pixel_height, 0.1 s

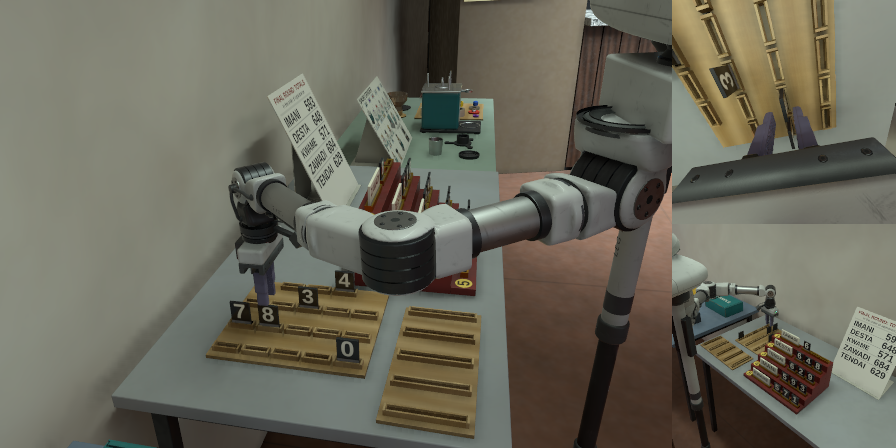R -155 574 921, 0 100 0, -23 0 -97, 26. Base. Camera 664, -2 43 90, 100 4 0

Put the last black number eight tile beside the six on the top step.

R266293088500500500500 B500500500
